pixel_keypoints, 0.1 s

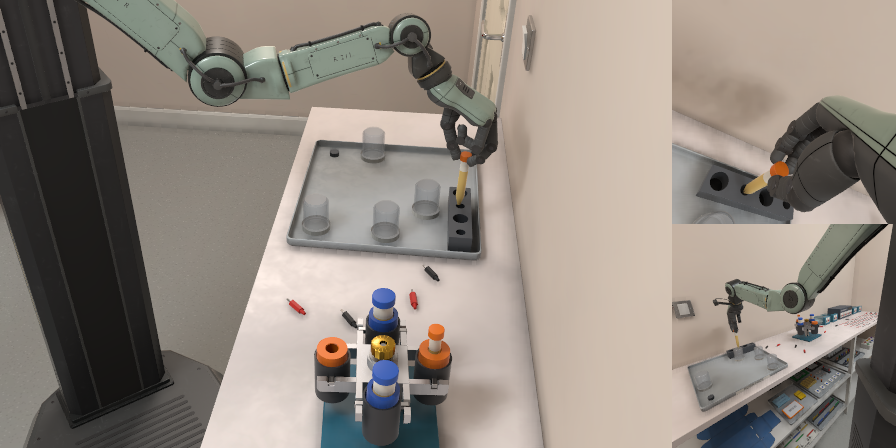R 251 -136 1412, 0 81 58, 95 19 -26, 13, tips 20 38 148, 31 71 150, 8 70 150, -13 49 73. Base. Camera 883, 0 -81 -58

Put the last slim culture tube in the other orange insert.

R635277470623365470634367472t501511497i499493498m500494498r500501498 B500500500
